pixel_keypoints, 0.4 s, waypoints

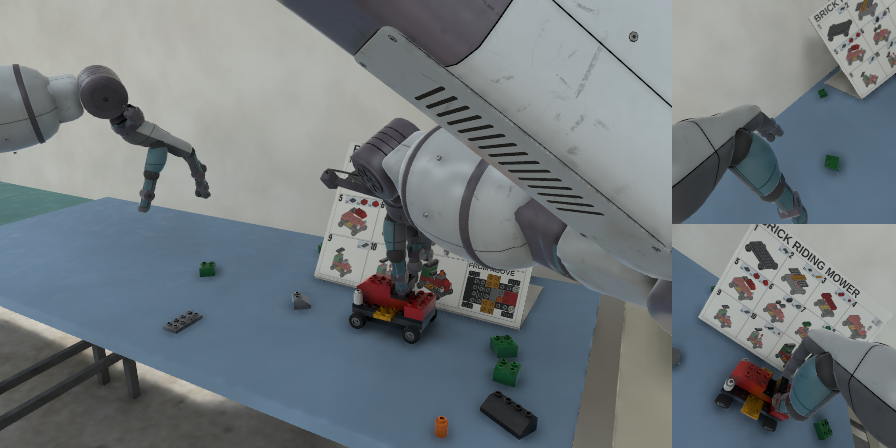R 120 88 847, 2 95 32, 51 -29 81, 13, tips 22 35 153, 23 81 155, 9 56 78. L -341 -57 1086, 0 95 31, -64 24 -73, 119, tips 21 14 152, 30 -130 154, 6 -130 154. Base. Camera 447, -1 -95 -31

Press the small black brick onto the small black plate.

R573477501569583508573577495t502517495i503483495m500500500 Lt500500500 B500500500
